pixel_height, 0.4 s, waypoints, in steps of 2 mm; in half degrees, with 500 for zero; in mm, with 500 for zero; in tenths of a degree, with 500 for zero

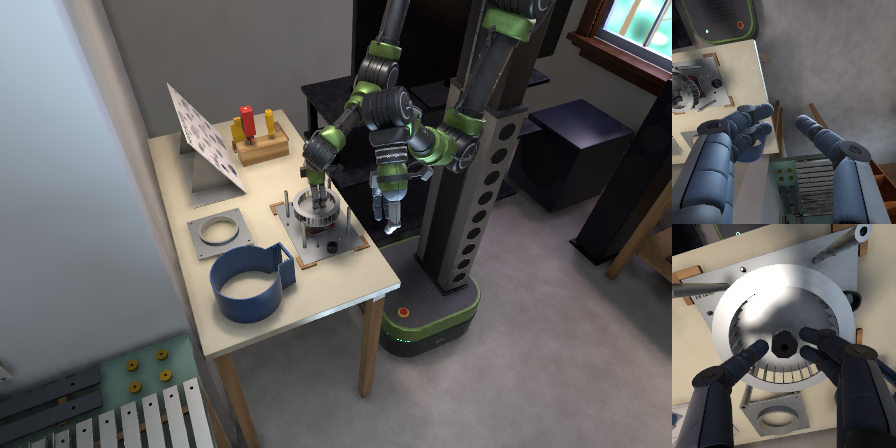R -57 949 1047, 1 100 -4, 26 -4 -96, 33, tips 0 -26 146, 12 25 146, -12 25 147. L 110 658 664, 0 100 0, 18 0 -98, 25, tips 0 22 146, 12 -20 147, -12 -20 147. Base. Camera 1867, 0 71 70, 100 -1 0

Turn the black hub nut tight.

R315199459490434493499t500499500i500500500m500500500 L385219605500500500501t500501500i500500500m500499500 B500500500
